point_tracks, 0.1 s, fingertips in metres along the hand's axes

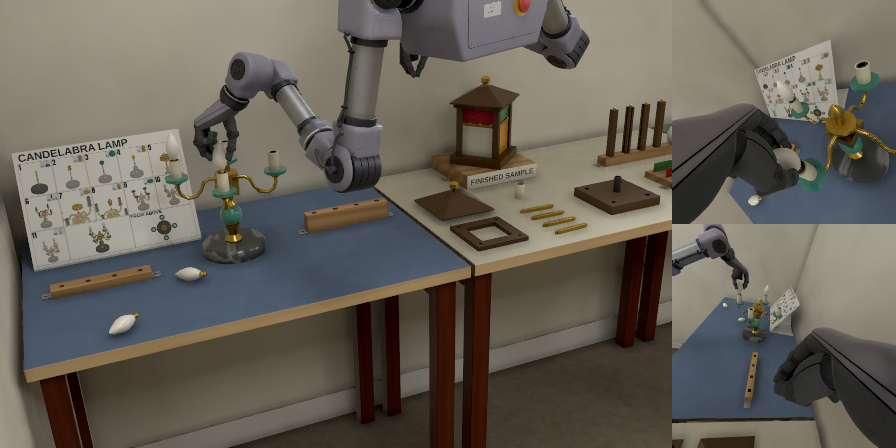R 209 -402 2037, 0 100 8, -100 0 1, 0, tips 15 41 124, 21 52 125, 5 49 125, -12 41 60, -27 39 55. L -263 -158 1739, 5 92 40, 94 9 -34, 26, tips 15 -26 124, 22 -66 125, 5 -66 125, -11 -40 64, -27 -38 57. Base. Camera 831, -5 -92 -40
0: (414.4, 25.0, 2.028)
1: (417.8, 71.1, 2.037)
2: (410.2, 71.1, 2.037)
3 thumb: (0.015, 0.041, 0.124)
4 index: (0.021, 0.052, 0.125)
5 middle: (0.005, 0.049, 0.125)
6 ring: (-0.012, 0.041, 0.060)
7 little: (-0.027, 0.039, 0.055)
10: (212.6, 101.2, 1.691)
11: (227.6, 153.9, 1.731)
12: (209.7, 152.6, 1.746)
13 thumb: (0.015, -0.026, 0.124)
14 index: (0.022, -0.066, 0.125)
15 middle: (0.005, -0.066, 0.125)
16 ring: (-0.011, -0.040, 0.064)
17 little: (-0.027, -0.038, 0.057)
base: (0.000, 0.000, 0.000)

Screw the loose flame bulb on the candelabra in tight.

0: (414.2, 25.2, 2.027)
1: (417.6, 71.3, 2.037)
2: (410.0, 71.3, 2.037)
3 thumb: (0.016, 0.045, 0.123)
4 index: (0.021, 0.049, 0.124)
5 middle: (0.005, 0.049, 0.124)
6 ring: (-0.011, 0.041, 0.060)
10: (213.1, 101.2, 1.691)
11: (223.0, 154.6, 1.728)
12: (215.1, 152.0, 1.749)
13 thumb: (0.016, -0.041, 0.121)
14 index: (0.021, -0.059, 0.124)
15 middle: (0.005, -0.059, 0.123)
16 ring: (-0.011, -0.040, 0.061)
17 little: (-0.027, -0.038, 0.055)
